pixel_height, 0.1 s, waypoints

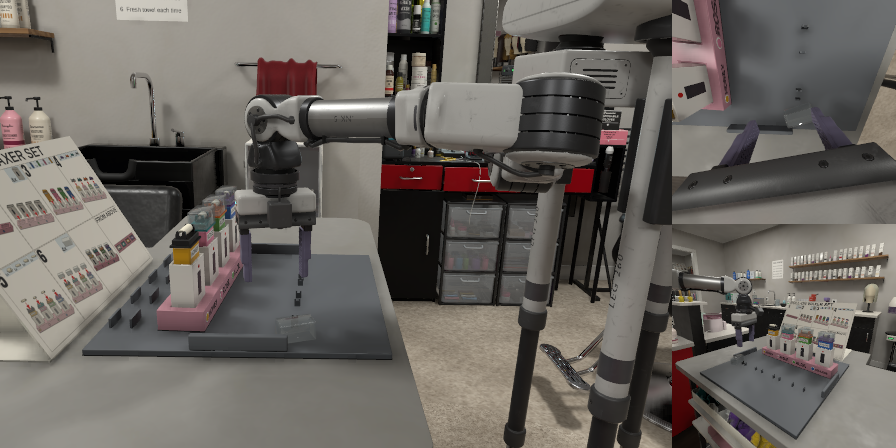R -84 272 728, 0 100 0, 96 0 28, 73. Base. Camera 379, 1 26 96, 100 -2 0

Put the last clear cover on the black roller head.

R295301069500492500500 B500500500
